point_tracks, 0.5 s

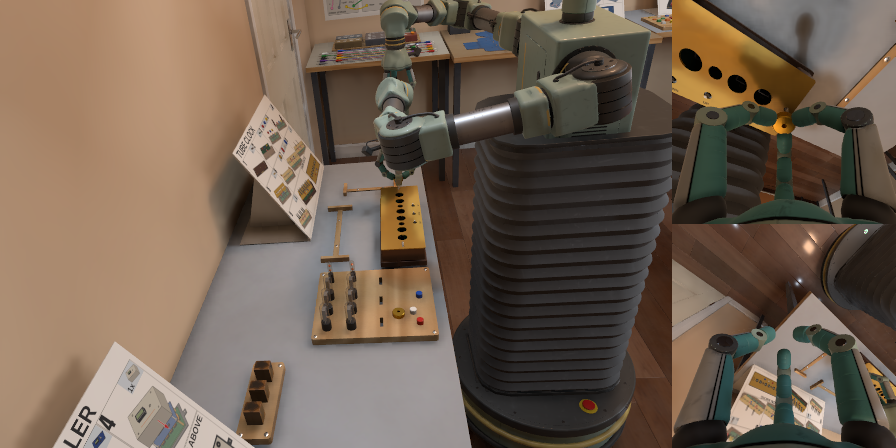R 196 -404 1567, 12 83 54, 11 53 -84, 25, tips 0 -20 146, 18 10 146, -18 10 147. L 171 -118 1356, 11 84 53, -83 -21 52, 19, tips 0 18 132, 16 -8 132, -15 -8 131. Base. Camera 732, -11 -83 -54
0: (395.0, 56.4, 1.502)
1: (395.5, 92.8, 1.586)
2: (398.6, 97.2, 1.549)
3: (0.000, -0.020, 0.146)
4: (0.018, 0.010, 0.146)
5: (-0.018, 0.010, 0.147)
10: (395.5, 138.8, 1.293)
11: (391.3, 178.5, 1.367)
12: (404.3, 180.9, 1.346)
13: (0.000, 0.018, 0.132)
14: (0.016, -0.008, 0.132)
15: (-0.015, -0.008, 0.131)
base: (0.000, 0.000, 0.000)

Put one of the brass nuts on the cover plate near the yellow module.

0: (395.0, 56.4, 1.501)
1: (395.5, 92.7, 1.585)
2: (398.6, 97.2, 1.547)
4: (0.017, 0.010, 0.147)
5: (-0.017, 0.010, 0.147)
10: (395.7, 139.0, 1.296)
11: (393.7, 178.9, 1.367)
12: (401.8, 180.5, 1.354)
13: (0.000, 0.013, 0.129)
14: (0.009, -0.003, 0.127)
15: (-0.008, -0.004, 0.127)
